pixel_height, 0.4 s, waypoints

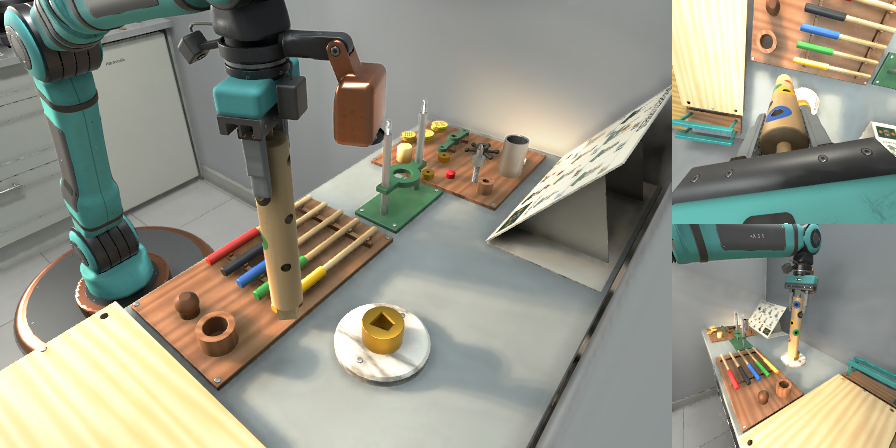R -81 265 444, 0 100 0, 28 0 96, 46. Camera 580, -1 61 79, 100 2 0

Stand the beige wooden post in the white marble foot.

R391176305500559500490
